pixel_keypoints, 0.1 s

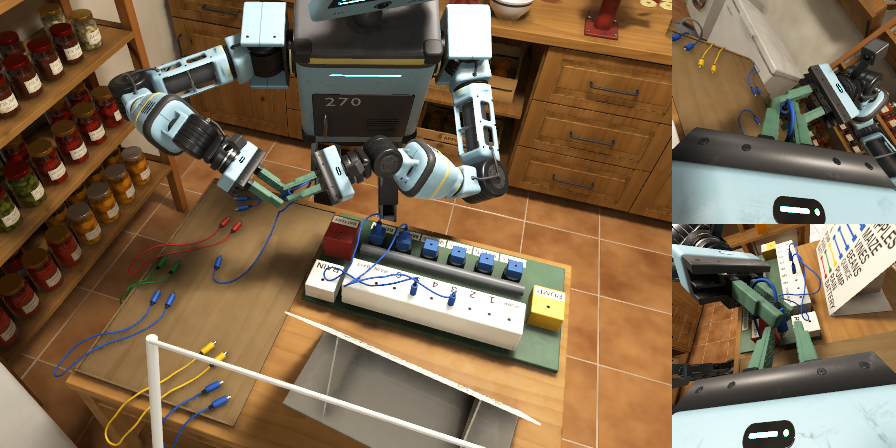R -117 -60 1141, 80 56 19, -33 69 -65, 28. L -94 -66 1126, -92 37 -10, -38 -92 10, 13. Base. Camera 1023, 1 -68 -73

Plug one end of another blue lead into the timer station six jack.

R396407500 L507420500452445499456458501 B500500500
